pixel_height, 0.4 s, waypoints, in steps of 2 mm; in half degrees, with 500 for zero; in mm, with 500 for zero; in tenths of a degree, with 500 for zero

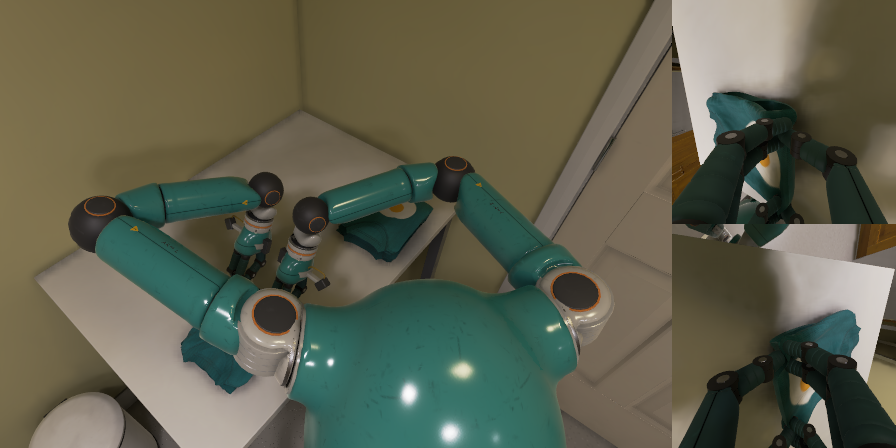R -106 808 470, -27 90 -34, -56 -43 -71, 0, tips 0 -7 143, 12 7 145, -12 8 145. L -202 808 542, -27 90 -33, 56 43 71, 0, tips 0 3 141, 12 0 142, -12 -6 145. Base. Camera 1646, 0 75 66, 100 -1 0

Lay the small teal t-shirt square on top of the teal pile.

R296305420496505502500t500518490i500486493m500485492 L258275420496506503500t500484491i500508496m500516493 B500500500
